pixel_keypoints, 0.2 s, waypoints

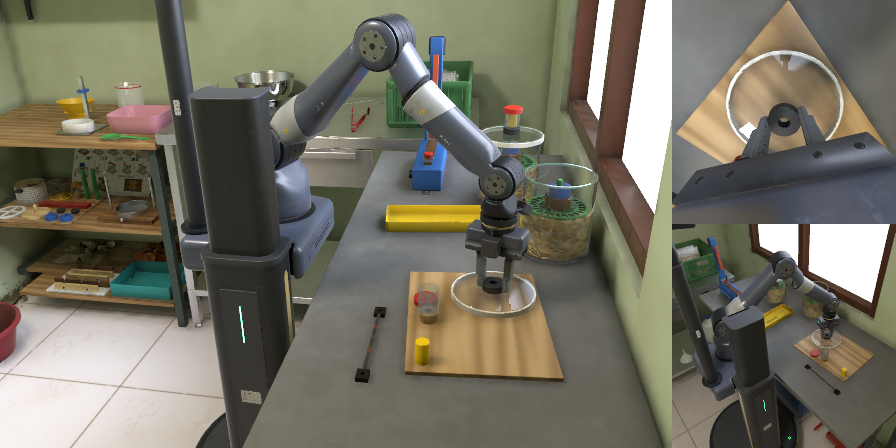R 316 117 1258, 4 91 42, 84 20 -50, 41. Base. Camera 681, -5 -91 -41

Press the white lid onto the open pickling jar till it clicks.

R660505500644581498668590502 B500500500
